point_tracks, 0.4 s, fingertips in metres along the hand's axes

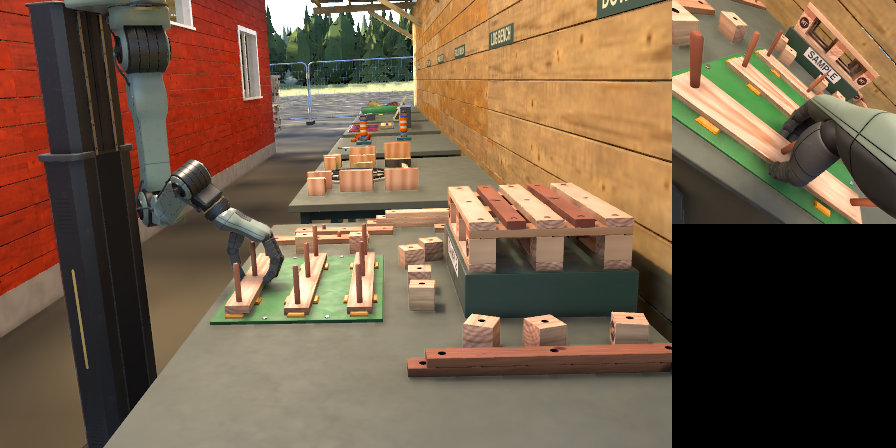R -187 115 1444, 5 98 21, 100 -5 -1, 44, tips 19 24 148, 27 87 150, 5 86 150, -16 85 146. Base. Camera 459, -5 -97 -22
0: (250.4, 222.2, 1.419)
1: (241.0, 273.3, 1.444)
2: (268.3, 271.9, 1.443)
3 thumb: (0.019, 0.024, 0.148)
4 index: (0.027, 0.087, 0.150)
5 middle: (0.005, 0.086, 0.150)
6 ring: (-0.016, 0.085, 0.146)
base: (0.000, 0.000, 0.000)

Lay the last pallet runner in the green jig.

0: (250.3, 225.1, 1.421)
1: (244.0, 276.0, 1.446)
2: (265.0, 274.9, 1.445)
3 thumb: (0.019, 0.059, 0.138)
4 index: (0.026, 0.066, 0.145)
5 middle: (0.006, 0.076, 0.147)
6 ring: (-0.016, 0.080, 0.144)
